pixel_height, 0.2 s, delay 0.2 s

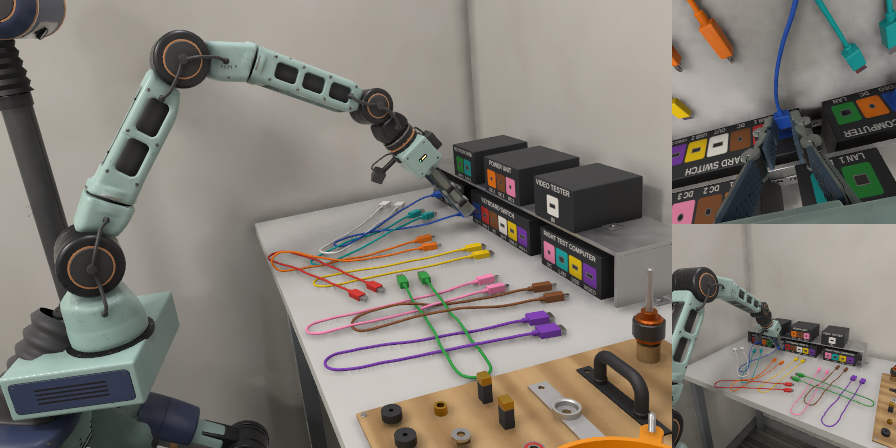R 201 395 1204, 57 81 14, -24 0 97, 19. Base. Camera 444, -4 32 95, 99 14 0

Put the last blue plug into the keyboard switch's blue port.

R469202050500500500481 B500500500
